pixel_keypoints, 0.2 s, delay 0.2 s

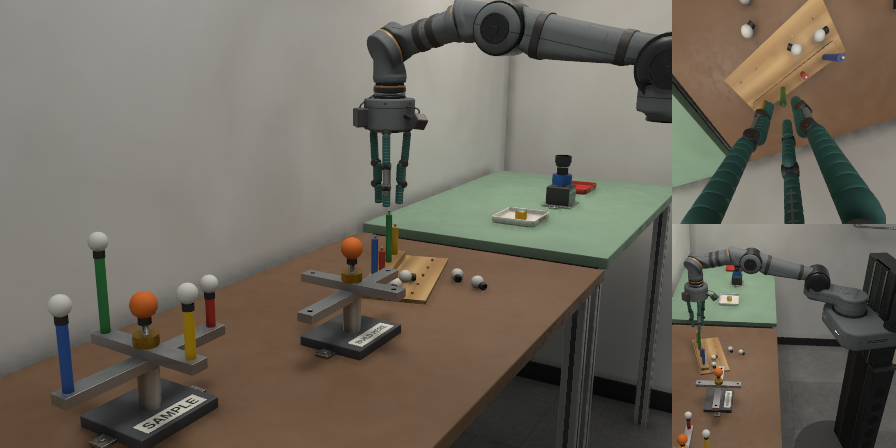R 105 -53 1463, 0 97 22, -20 22 -95, 32. Base. Camera 1253, 0 -97 -24

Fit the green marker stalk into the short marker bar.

R552381501553465501550472502
